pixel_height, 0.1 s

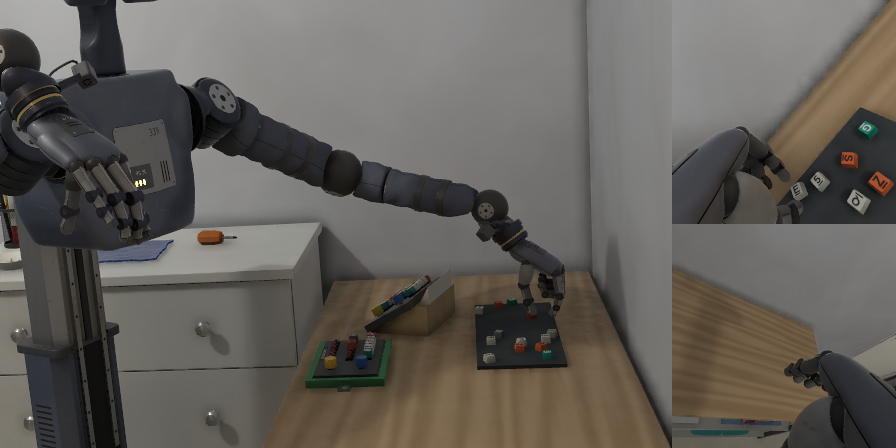R -285 233 1178, 0 100 0, 85 0 -52, 96, tips 15 -12 123, 21 106 124, 4 106 125, -13 107 122, -28 104 102. L 358 610 1949, -1 100 0, -92 -1 40, 11, tips 15 -28 124, 15 -65 125, 6 -43 74, -10 -40 66, -21 -39 60. Base. Camera 675, -2 21 98, 100 7 0

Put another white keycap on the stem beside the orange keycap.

R102226442 L550317047501502499501t500500500i500500500m500500500r500500500l500500500 B500500500
